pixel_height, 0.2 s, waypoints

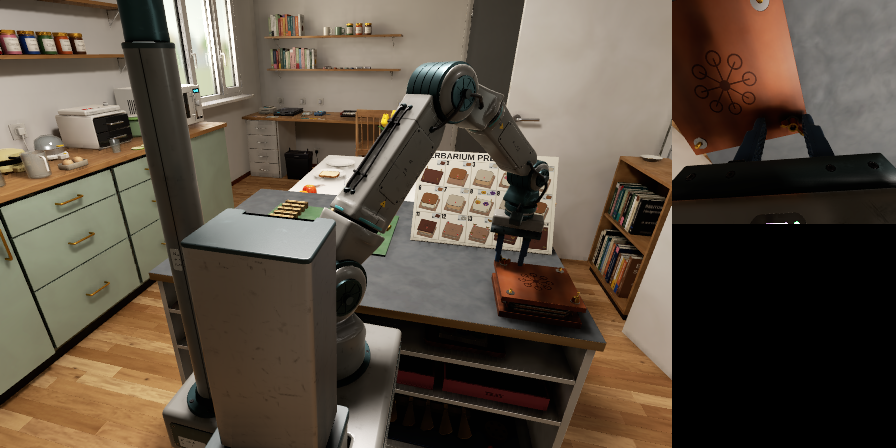R 439 478 831, 0 100 0, -90 0 43, 42. Base. Camera 560, 0 42 91, 100 1 0

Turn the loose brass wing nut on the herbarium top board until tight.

R510254082500500500501 B500500500
